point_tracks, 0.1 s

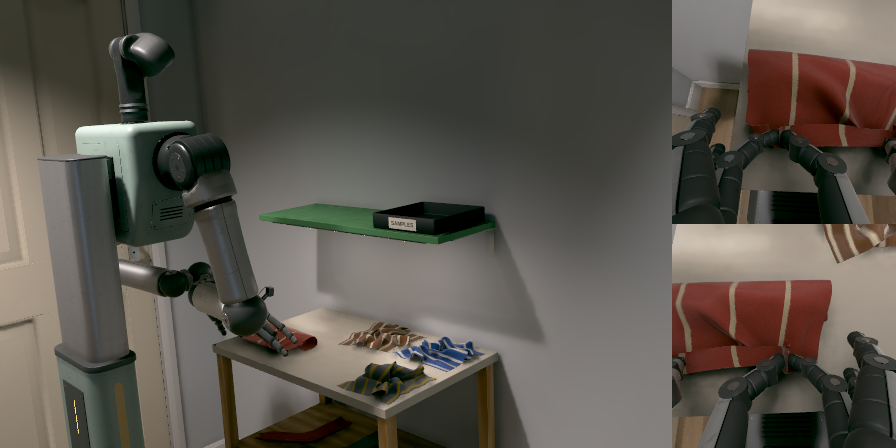R -184 328 1967, 44 73 52, 70 8 -71, 0, tips 0 -7 146, 23 78 145, 0 9 148, -23 78 145. L -276 317 2068, 44 74 50, 68 8 -73, 0, tips 0 5 146, 23 -78 145, 0 -13 147, -23 -78 145. Base. Camera 701, -6 -98 -18
0: (248.1, 310.9, 1.905)
1: (267.5, 338.6, 1.974)
2: (272.0, 340.0, 1.960)
3: (0.000, -0.007, 0.146)
4: (0.023, 0.078, 0.145)
5: (0.000, 0.009, 0.148)
6: (-0.023, 0.078, 0.145)
10: (220.6, 302.4, 2.007)
11: (243.8, 330.8, 2.061)
12: (239.9, 329.4, 2.075)
13: (0.000, 0.005, 0.146)
14: (0.023, -0.078, 0.145)
15: (0.000, -0.013, 0.147)
16: (-0.023, -0.078, 0.145)
base: (0.000, 0.000, 0.000)

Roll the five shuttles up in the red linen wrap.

0: (247.7, 311.4, 1.904)
1: (266.8, 339.5, 1.972)
2: (271.3, 340.9, 1.958)
3: (0.000, 0.006, 0.140)
5: (0.000, -0.010, 0.139)
10: (220.3, 302.8, 2.006)
11: (243.1, 331.7, 2.058)
12: (239.1, 330.4, 2.073)
13: (0.000, -0.008, 0.140)
14: (0.023, -0.077, 0.145)
15: (0.000, 0.004, 0.140)
